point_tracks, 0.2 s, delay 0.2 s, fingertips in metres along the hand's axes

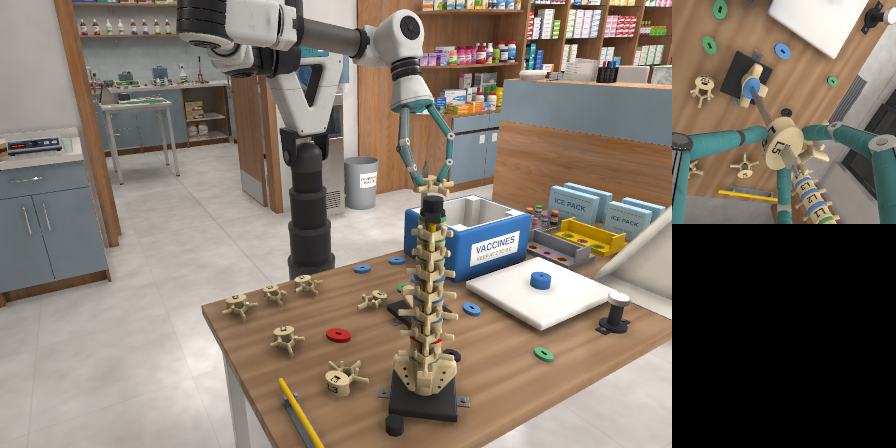R 179 -88 912, 18 98 3, 41 -5 -91, 40, tips 0 -26 199, 23 14 199, -23 14 199. Base. Camera 566, -3 -93 -36
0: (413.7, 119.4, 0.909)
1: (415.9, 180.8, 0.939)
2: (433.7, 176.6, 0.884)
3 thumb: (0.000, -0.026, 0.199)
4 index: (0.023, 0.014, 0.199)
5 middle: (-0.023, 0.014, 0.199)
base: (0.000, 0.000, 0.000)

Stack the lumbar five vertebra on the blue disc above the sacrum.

0: (411.0, 178.8, 0.953)
1: (415.3, 235.5, 0.977)
2: (427.9, 234.8, 0.936)
3 thumb: (0.000, -0.020, 0.198)
4 index: (0.016, 0.009, 0.197)
5 middle: (-0.015, 0.008, 0.197)
